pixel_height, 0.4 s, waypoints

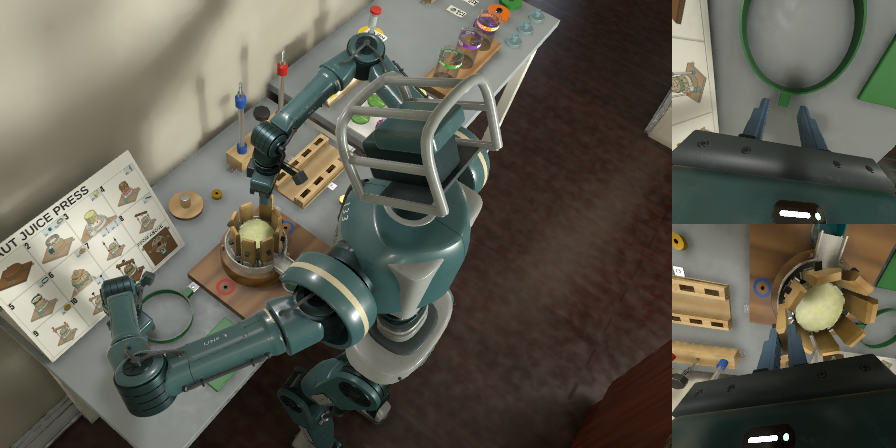R -39 1190 882, -1 100 1, -25 1 -97, 11. L -319 1347 581, -1 100 1, 80 1 -60, 39. Base. Camera 1395, 9 82 56, 99 -11 0

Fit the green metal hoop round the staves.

R263199198501500501496 L136336026 B500500500
